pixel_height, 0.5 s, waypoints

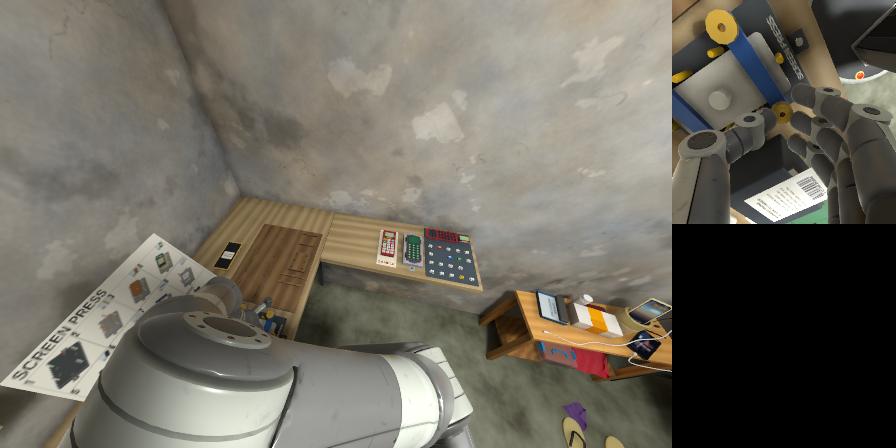R -247 750 187, 5 100 -6, 68 -8 -73, 13, tips 0 -20 176, 30 16 178, 0 16 178, -30 16 178. Base. Camera 831, 0 74 67, 100 0 0

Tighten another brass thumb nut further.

R254343081501394500499t500500500i500501500m500500500r500501500 B500500500
